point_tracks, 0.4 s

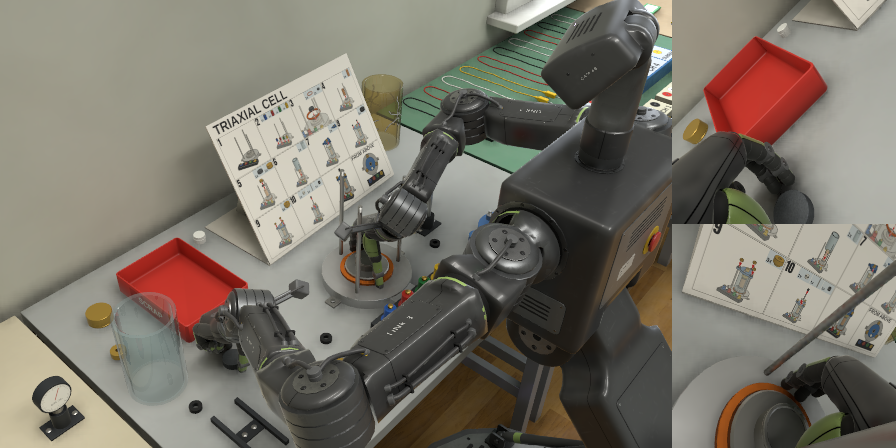R 61 74 1413, 0 78 63, -36 -59 72, 96, tips 17 -14 122, 23 101 125, 3 98 124, -13 112 119, -28 110 99. L -177 225 1250, 0 79 61, 61 49 -62, 44, tips 15 -18 124, 24 -76 125, 6 -77 125, -10 -40 66, -22 -39 60. Base. Camera 965, 1 -79 -62
0: (368.4, 212.6, 1.338)
1: (378.5, 280.5, 1.371)
2: (355.2, 243.0, 1.455)
3: (0.017, -0.014, 0.122)
4: (0.023, 0.101, 0.125)
5: (0.003, 0.098, 0.124)
6: (-0.013, 0.112, 0.119)
7: (-0.028, 0.110, 0.099)
10: (225.4, 303.5, 1.176)
11: (241.6, 365.2, 1.230)
12: (222.2, 343.0, 1.270)
13: (0.015, -0.018, 0.124)
14: (0.024, -0.076, 0.125)
15: (0.006, -0.077, 0.125)
16: (-0.010, -0.040, 0.066)
17: (-0.022, -0.039, 0.060)
base: (0.000, 0.000, 0.000)

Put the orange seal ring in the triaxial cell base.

0: (368.2, 205.1, 1.329)
1: (378.8, 273.7, 1.361)
2: (355.3, 236.9, 1.446)
3: (0.016, -0.021, 0.119)
4: (0.022, 0.115, 0.120)
5: (0.003, 0.114, 0.121)
6: (-0.013, 0.123, 0.112)
7: (-0.028, 0.117, 0.092)
10: (225.3, 303.4, 1.177)
11: (239.8, 363.1, 1.234)
12: (223.6, 344.7, 1.267)
13: (0.015, -0.023, 0.124)
14: (0.024, -0.069, 0.125)
15: (0.006, -0.071, 0.125)
17: (-0.021, -0.039, 0.060)
